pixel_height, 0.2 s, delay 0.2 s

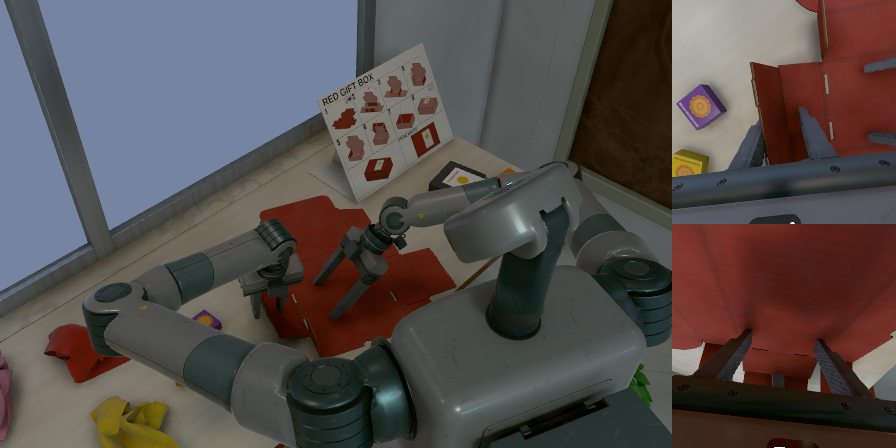R -21 1213 1052, -59 77 -24, 37 0 -93, 96. L -153 1190 996, -12 98 16, 93 5 37, 44. Base. Camera 1233, 0 68 73, 100 0 0

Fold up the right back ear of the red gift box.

R346267099502498499501 L259282135508488470500 B500500500
